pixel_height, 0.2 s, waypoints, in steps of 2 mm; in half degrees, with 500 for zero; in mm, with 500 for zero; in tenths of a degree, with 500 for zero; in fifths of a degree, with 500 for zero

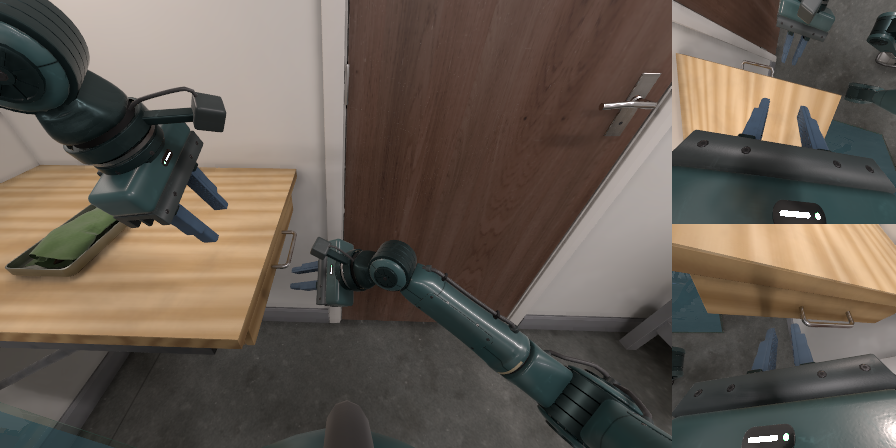R -75 407 347, -77 54 33, 3 -50 87, 20. L -164 206 277, 20 91 35, -3 37 -93, 40. Base. Head 2 38. Camera 1179, 0 61 79, 100 0 0

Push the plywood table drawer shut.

R311273396500500500507 B500500500 E500500
